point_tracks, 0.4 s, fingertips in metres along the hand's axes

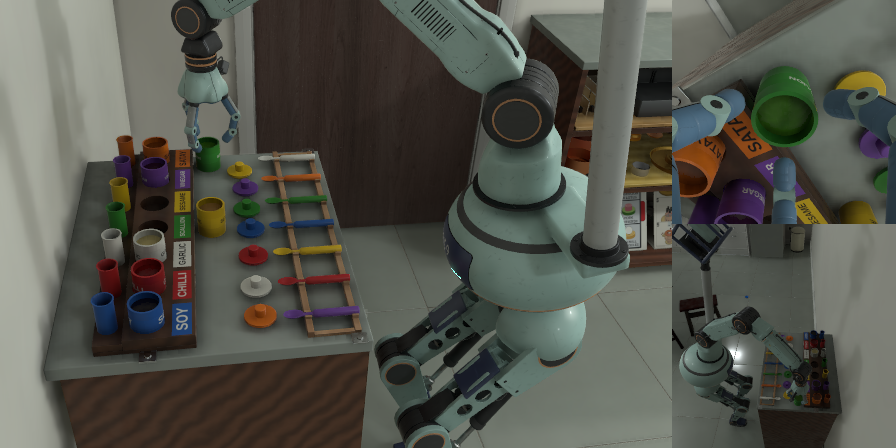R -261 -175 1469, -4 82 57, 66 45 -60, 61, tips 0 -39 147, 33 19 146, -33 20 146. Base. Camera 776, 4 -82 -57
0: (201.4, 80.3, 1.400)
1: (194.2, 128.4, 1.493)
2: (216.7, 143.6, 1.444)
3 thumb: (0.000, -0.039, 0.147)
4 index: (0.033, 0.019, 0.146)
5 middle: (-0.033, 0.020, 0.146)
base: (0.000, 0.000, 0.000)

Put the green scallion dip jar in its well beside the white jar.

0: (201.9, 89.3, 1.411)
1: (197.9, 138.7, 1.496)
2: (213.7, 149.5, 1.462)
3 thumb: (0.000, -0.026, 0.147)
4 index: (0.023, 0.013, 0.147)
5 middle: (-0.023, 0.013, 0.146)
